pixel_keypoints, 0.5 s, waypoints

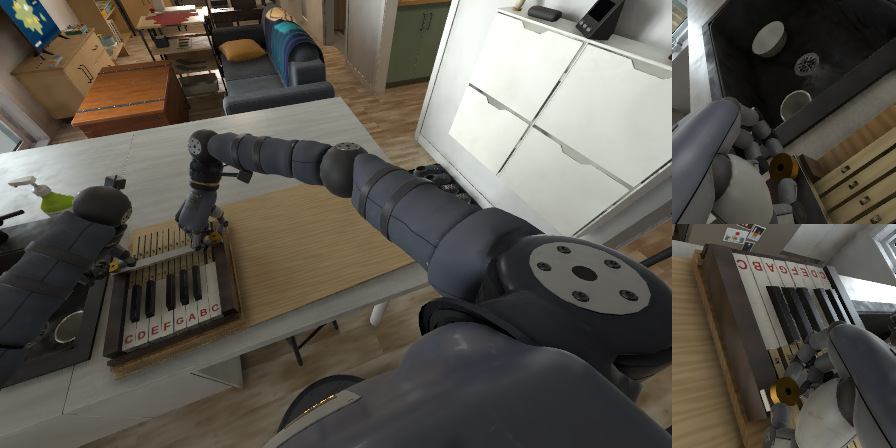R -299 39 617, 0 62 79, -40 72 -57, 11, tips 17 28 106, 18 65 108, 6 44 72, -10 40 63, -21 39 57. L -496 106 563, 0 62 79, 95 -24 19, 10, tips 17 -28 106, 18 -64 107, 6 -44 72, -10 -40 64, -21 -39 58. Base. Camera 1497, 0 -62 -79

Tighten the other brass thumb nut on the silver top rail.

R359472502384517496376526507t500502499i500497499m500500494r500500496l500501496 L238524500286568495277568506t501492497i501507497m500500494r500500495l500499496 B500500500
